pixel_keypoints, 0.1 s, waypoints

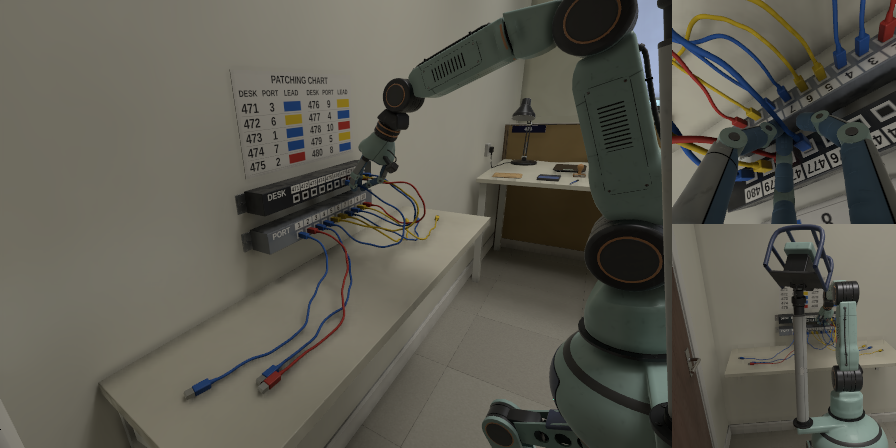R 67 -106 917, -35 74 58, -91 -41 -3, 11, tips 0 -8 147, 20 12 146, -8 5 147. Base. Camera 413, -6 -94 -33

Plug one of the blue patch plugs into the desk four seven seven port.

R542389495528448498517441499t500500500i500500500m501499500 B500500500
